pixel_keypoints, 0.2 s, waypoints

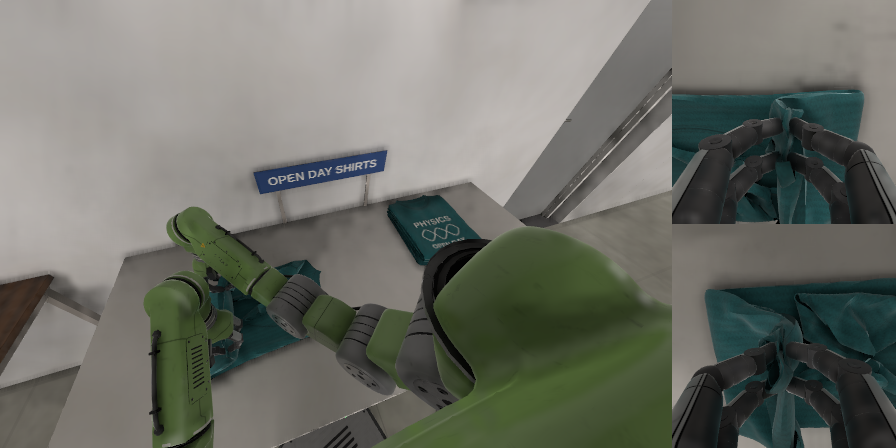R -345 185 696, -5 71 70, 94 -21 27, 2, tips 18 -10 144, 18 9 143, -18 7 143, -18 -8 143. L -281 306 580, 0 69 72, -94 24 -24, 1, tips 18 10 144, 18 -7 143, -18 -8 144, -18 9 143. Base. Head -34 46. Camera 1545, 0 -70 -72

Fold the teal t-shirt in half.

R376553500386587502391586498t500528483i500462473m500463473r500538473 L373649500388675502394673499t500472483i500537473m500539472r500461472 B492468499
